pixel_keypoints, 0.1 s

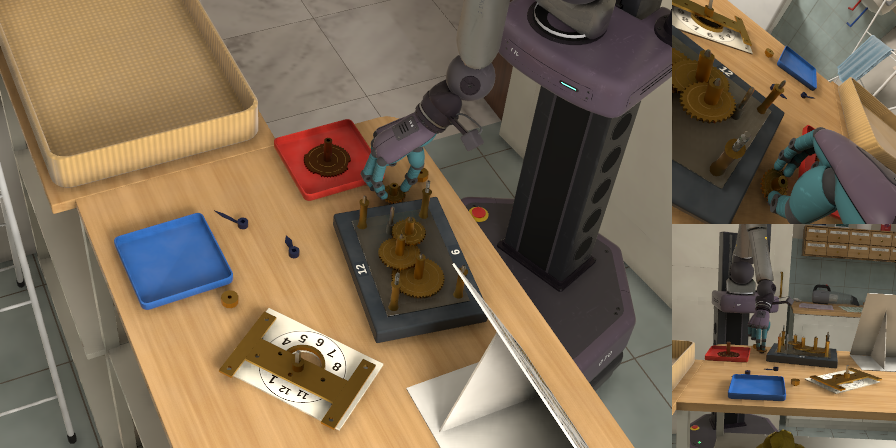R 96 -62 1869, -4 67 74, -96 16 -21, 25, tips 15 27 124, 24 67 125, 6 67 125, -10 40 66, -21 39 60. Camera 1363, 4 -67 -74

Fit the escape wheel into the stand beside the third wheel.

R561365500567440500545447500t500503500i500498500m500498500r500500500l500500500
